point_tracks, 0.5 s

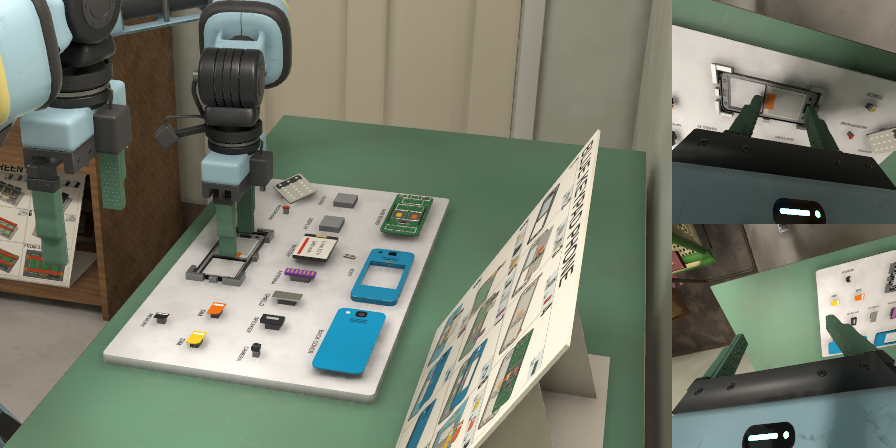R -228 -1 1023, -1 90 44, 25 -42 87, 110. L -125 13 1418, -1 90 44, 25 -42 87, 59. Base. Camera 1468, 1 -90 -44
0: (73.1, 97.0, 0.970)
1: (51.4, 253.2, 0.966)
2: (114.8, 193.3, 1.080)
10: (233.3, 145.5, 1.366)
11: (246.1, 220.3, 1.453)
12: (225.7, 247.3, 1.384)
base: (0.000, 0.000, 0.000)

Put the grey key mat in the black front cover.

10: (233.3, 136.9, 1.364)
11: (244.6, 212.5, 1.450)
12: (228.8, 238.4, 1.384)
